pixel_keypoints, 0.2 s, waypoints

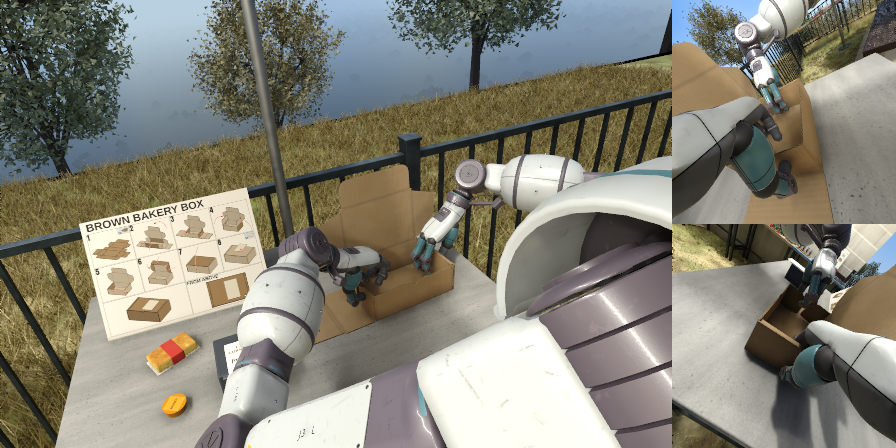R 283 109 1173, 8 87 48, -90 27 -34, 8, tips 23 69 149, 30 95 154, 6 99 154. L 86 168 1056, 25 77 59, -71 56 -43, 24, tips 24 -28 133, 25 -89 135, 8 -54 93. Base. Camera 722, -10 -86 -49

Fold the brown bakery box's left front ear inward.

R602505503605559502599562505t500501500i500496500 L530543506535602506547591499t501500500i500500500m500500500 B500500500
